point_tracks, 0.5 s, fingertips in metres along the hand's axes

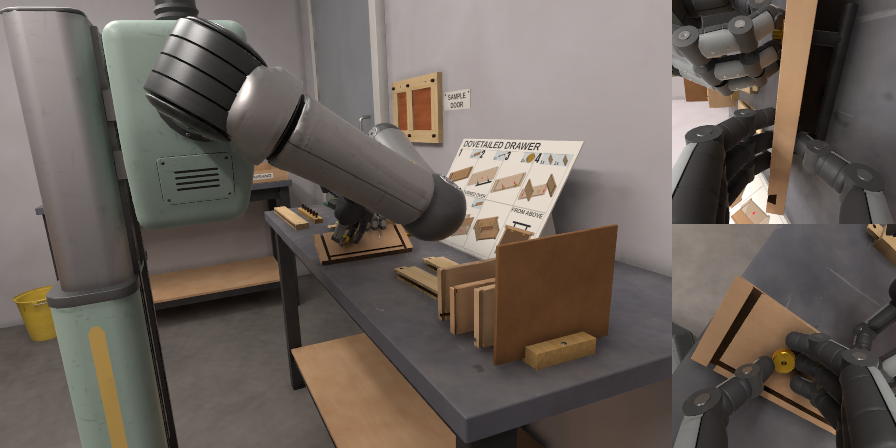R 26 32 1112, -11 66 74, 58 -57 59, 16, tips 0 -17 145, 23 11 145, 0 17 147, -23 11 145. L 98 16 1176, 23 64 -73, -10 77 64, 12, tips 0 16 144, 23 -14 146, 0 -14 146, -23 -15 146. Base. Camera 1141, -7 -97 -22
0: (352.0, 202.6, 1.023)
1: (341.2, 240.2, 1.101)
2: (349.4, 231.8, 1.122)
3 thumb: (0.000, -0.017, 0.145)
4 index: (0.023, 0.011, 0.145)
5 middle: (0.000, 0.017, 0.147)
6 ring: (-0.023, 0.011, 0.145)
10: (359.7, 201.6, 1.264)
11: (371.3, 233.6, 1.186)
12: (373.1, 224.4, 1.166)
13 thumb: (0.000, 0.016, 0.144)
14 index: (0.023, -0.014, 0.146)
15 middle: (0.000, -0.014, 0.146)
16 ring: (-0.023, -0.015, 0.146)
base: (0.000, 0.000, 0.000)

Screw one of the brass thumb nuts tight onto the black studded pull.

0: (352.1, 202.4, 1.024)
1: (340.9, 240.4, 1.101)
2: (350.1, 231.3, 1.124)
3 thumb: (0.000, -0.019, 0.145)
4 index: (0.023, 0.012, 0.145)
5 middle: (0.000, 0.019, 0.147)
6 ring: (-0.023, 0.012, 0.145)
10: (359.6, 201.7, 1.264)
11: (371.6, 231.9, 1.182)
12: (372.7, 226.2, 1.170)
13 thumb: (0.000, -0.006, 0.133)
14 index: (0.023, -0.003, 0.142)
15 middle: (0.000, -0.001, 0.140)
16 ring: (-0.023, -0.001, 0.140)
